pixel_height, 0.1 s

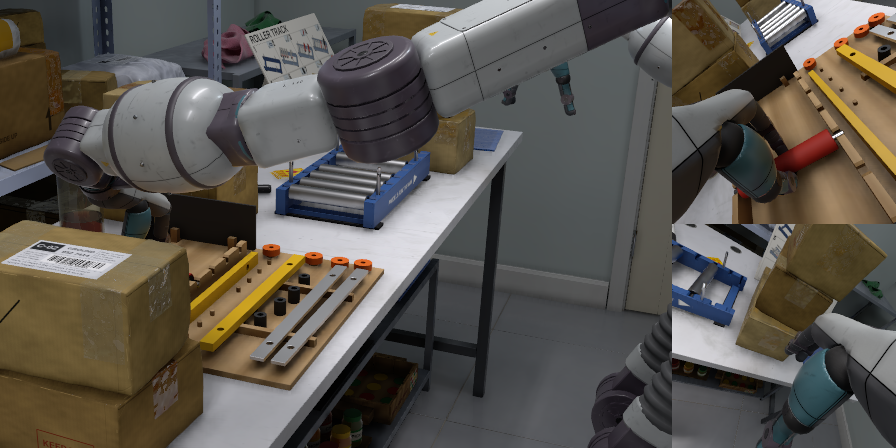R 447 450 2032, 0 100 0, -80 0 60, 119, tips 21 -14 152, 30 130 154, 6 130 155. L -273 579 1360, 0 100 0, -32 0 -95, 11, tips 21 -35 153, 23 -79 155, 9 -53 89. Base. Camera 617, 1 34 94, 100 -3 0

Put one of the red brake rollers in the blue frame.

R538101167t500500500i500500500m500500500 L144262050500500500489t501483496i502514496m500500496 B500500500
